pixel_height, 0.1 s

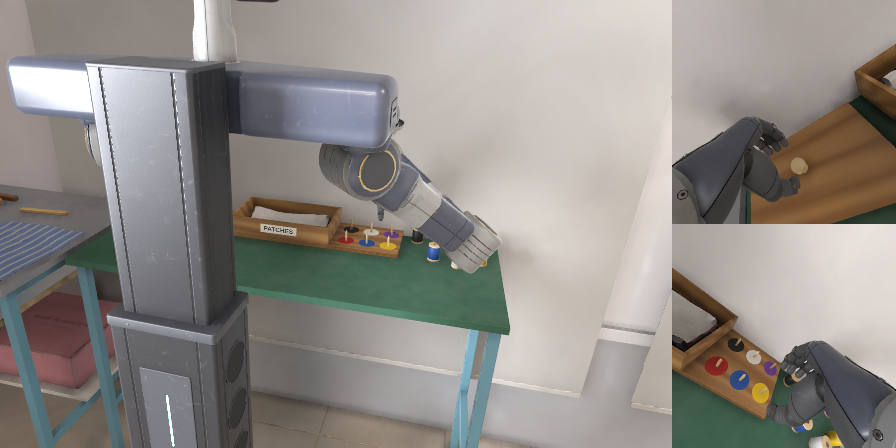R 145 488 1235, 4 98 17, 22 -17 96, 56, tips 15 12 124, 21 82 125, 4 82 126, -13 82 122, -28 85 109. L -452 546 1440, 1 100 3, -15 3 -99, 48, tips 15 -15 124, 21 -78 126, 4 -79 125, -12 -79 122, -28 -81 109. Base. Camera 631, 1 40 92, 100 -4 0

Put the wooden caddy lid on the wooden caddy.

R382208143500501500501t500500500i500501500m500499500r500500500l500499500 L184195082500499500499t500500500i500500500m500500500r500500499l500500500 B500500500
